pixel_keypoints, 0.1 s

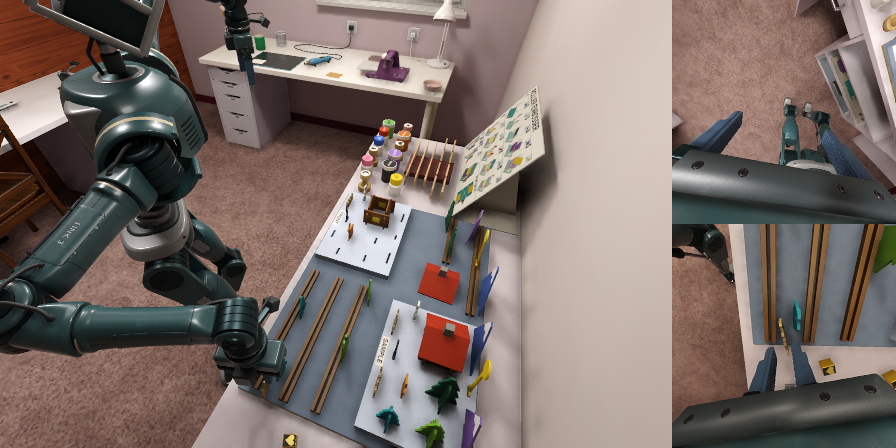R -146 295 635, 1 70 71, 99 8 -9, 22. L -282 -477 1038, 0 70 71, 41 65 -64, 110. Base. Camera 1601, 0 -71 -71

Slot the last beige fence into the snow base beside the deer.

R412691513414727511435731511 L403212500 B500500500
